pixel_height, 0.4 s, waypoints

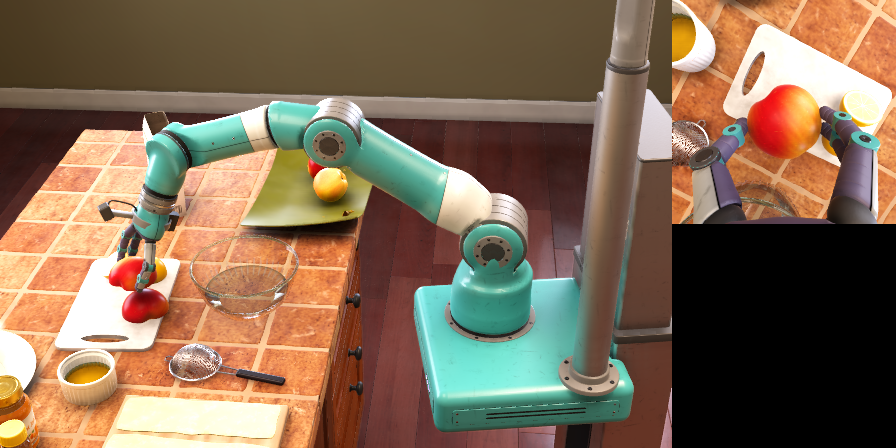R -373 943 1377, -39 91 -13, -42 -5 91, 69, tips 0 -42 122, 10 41 123, -10 42 123. Camera 1036, -2 53 85, 100 4 0

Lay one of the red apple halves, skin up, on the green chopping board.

R191219096500509501485t500508500i500493500m500492500
